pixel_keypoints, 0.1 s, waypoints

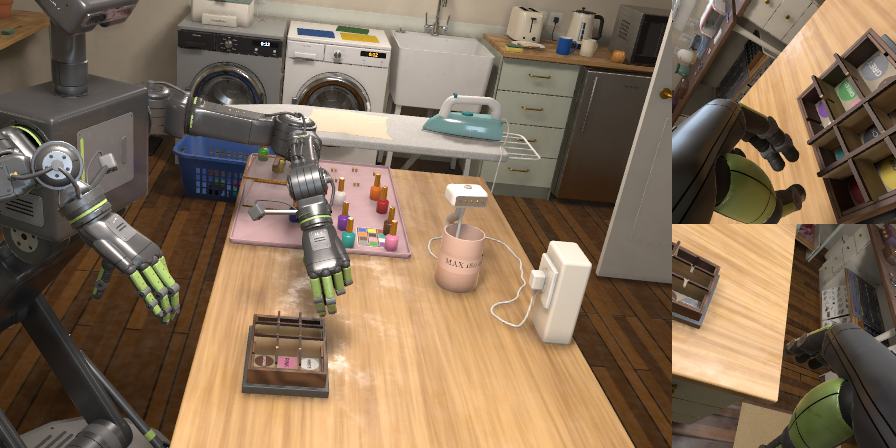R -294 111 1069, -11 90 42, 97 19 -17, 96, tips 15 -12 123, 21 106 124, 4 106 125, -13 107 122, -28 104 102. L -19 145 1328, 17 90 40, -15 -38 91, 20, tips 15 -30 124, 24 -65 126, 6 -64 125, -10 -40 66, -21 -40 59. Base. Camera 1626, 11 -91 -41

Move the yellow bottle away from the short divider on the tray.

R298494506264593505335617504t500500500 L475524504486603505489621501t500501500i500500500r500499499l500500499 B499502499
